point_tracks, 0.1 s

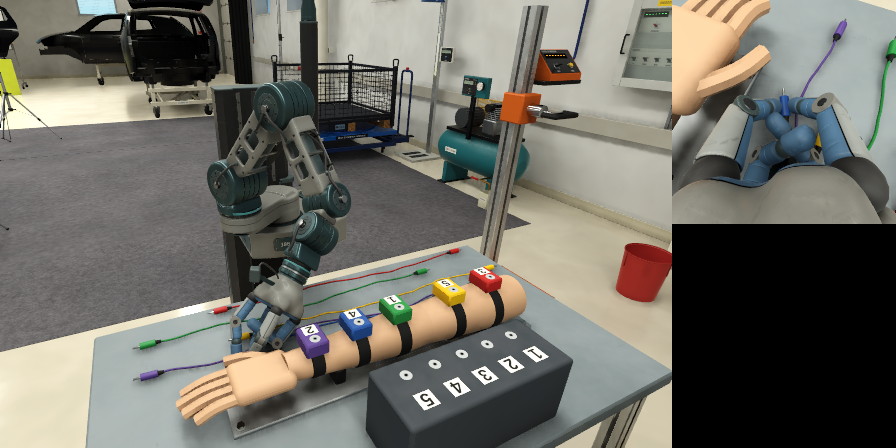R -162 244 768, -47 86 -21, -22 11 97, 0, tips 0 -17 160, 20 0 159, 0 -16 129, 24 0 98. Base. Camera 552, 1 -91 -42
0: (280.0, 296.0, 0.793)
1: (248.4, 354.7, 0.759)
2: (248.2, 352.5, 0.778)
3: (0.000, -0.017, 0.160)
4: (0.020, 0.000, 0.159)
5: (0.000, -0.016, 0.129)
6: (0.024, 0.000, 0.098)
base: (0.000, 0.000, 0.000)

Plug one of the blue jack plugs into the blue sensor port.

0: (279.7, 297.4, 0.795)
1: (248.3, 355.9, 0.762)
2: (248.1, 353.7, 0.781)
3: (0.000, 0.000, 0.149)
4: (0.005, 0.000, 0.153)
5: (0.000, -0.018, 0.127)
6: (0.023, 0.000, 0.099)
